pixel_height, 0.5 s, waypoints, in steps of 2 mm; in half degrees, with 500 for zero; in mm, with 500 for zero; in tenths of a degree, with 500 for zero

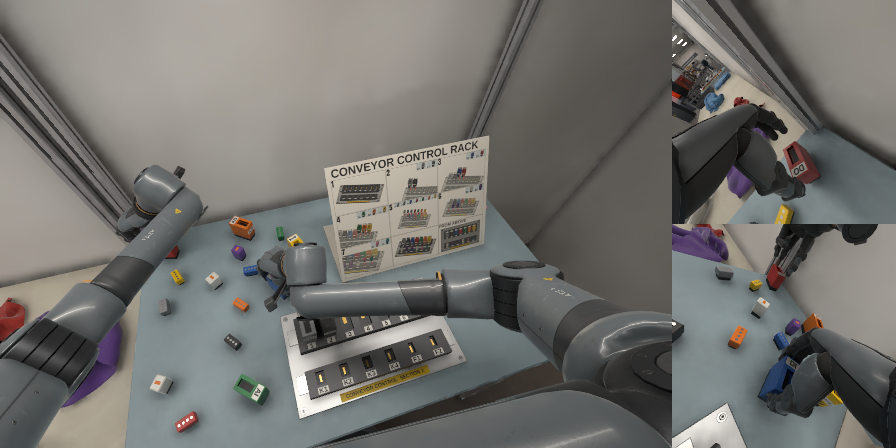R -141 671 346, 0 100 1, -72 0 69, 50, tips 16 14 123, 27 80 125, 6 80 124, -13 40 64. L -461 626 453, -1 100 0, 100 1 -1, 76, tips 17 -1 123, 28 -93 125, 6 -94 125, -13 -40 66. Base. Camera 1598, 0 79 62, 100 0 0

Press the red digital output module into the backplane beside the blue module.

R275274483500501500485t505546484i498474494m500476493r500500495 L153235486500500500499t500500500i500500500m500500500r500500500 B500500500
